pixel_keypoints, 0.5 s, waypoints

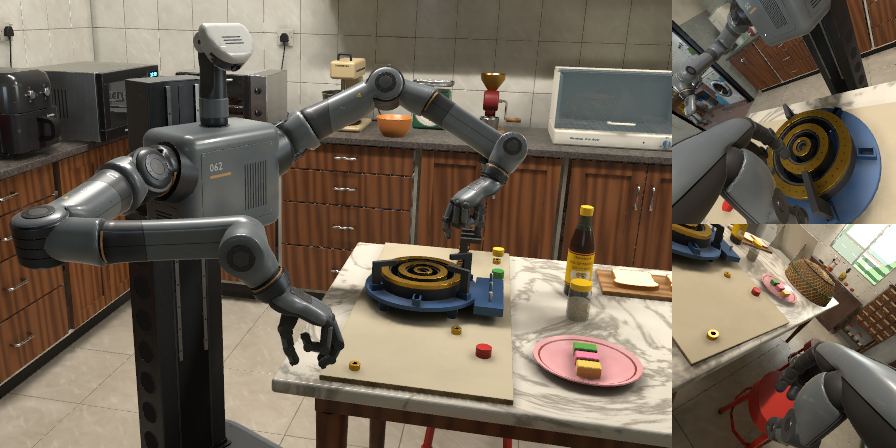R -46 221 1178, -2 96 29, 100 0 8, 30, tips 17 23 123, 26 70 125, 6 70 124, -13 40 66. L 303 19 1670, -2 95 30, 89 -12 44, 40, tips 17 -8 124, 27 -84 125, 6 -44 75, -13 -40 66. Base. Camera 681, 2 -96 -29

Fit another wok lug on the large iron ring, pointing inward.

R473596500455696500488695500t500500500i500500500m500500500r500500500 L644429508665497495654507489t500500500i500500500m500500499r500500500 B500500500
